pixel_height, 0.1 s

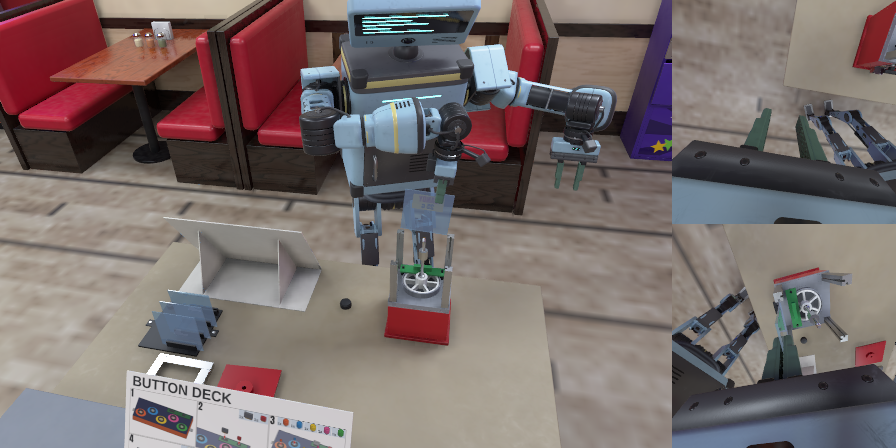R 231 698 1070, -8 100 2, -22 0 -97, 2. L 588 729 1158, -5 99 -16, -96 0 29, 36. Base. Camera 1074, -3 58 81, 100 5 0

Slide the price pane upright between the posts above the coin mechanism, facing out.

R440199369500500500499 L565183344 B500500500
